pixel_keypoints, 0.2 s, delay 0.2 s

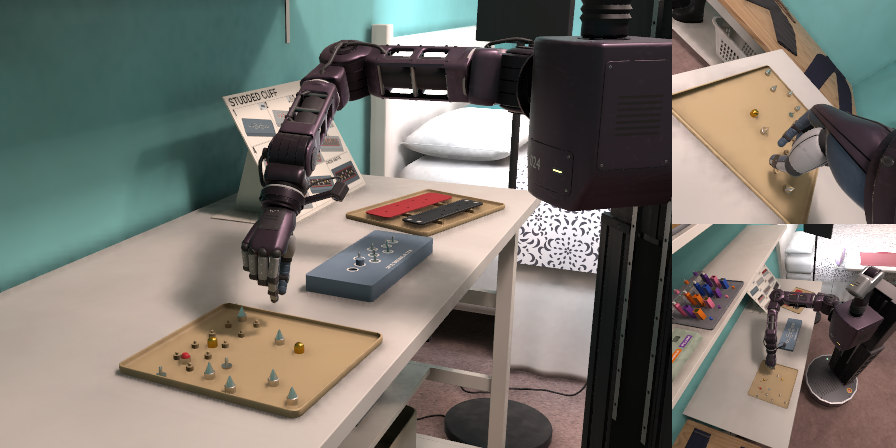R -83 95 1167, 1 96 28, -32 27 -91, 6, tips 13 26 104, 13 53 106, 5 37 62, -9 34 55, -18 33 50. Base. Camera 475, 0 -96 -27

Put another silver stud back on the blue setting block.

R402505424409629427400640425t500500500i500501500m500500500r500500499l501500500 B500500500
